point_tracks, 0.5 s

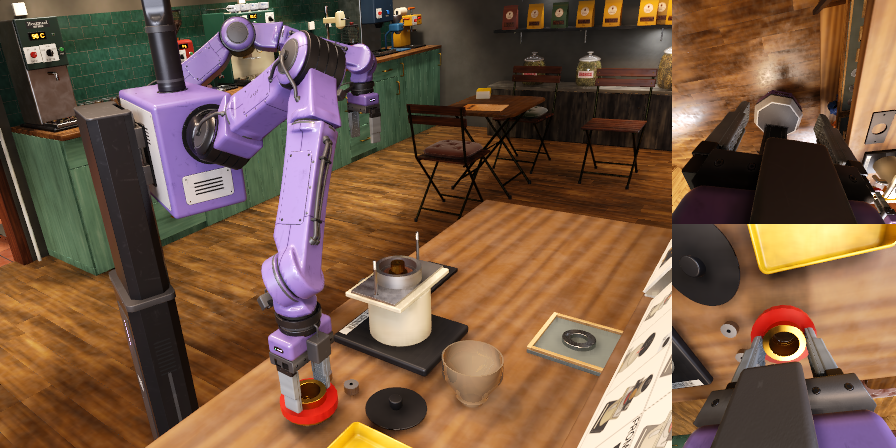R -45 266 887, 8 92 38, -62 35 -70, 58. L 84 -257 1613, 8 92 38, 52 29 -81, 94. Base. Camera 633, -8 -92 -38
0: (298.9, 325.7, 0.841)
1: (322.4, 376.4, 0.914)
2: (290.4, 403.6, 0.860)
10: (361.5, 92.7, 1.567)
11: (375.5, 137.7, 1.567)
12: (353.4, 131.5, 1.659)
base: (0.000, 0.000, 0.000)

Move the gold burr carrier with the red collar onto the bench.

0: (299.0, 330.0, 0.845)
1: (320.5, 382.0, 0.915)
2: (292.7, 405.6, 0.867)
10: (361.3, 92.7, 1.569)
11: (375.3, 137.6, 1.568)
12: (353.3, 131.5, 1.660)
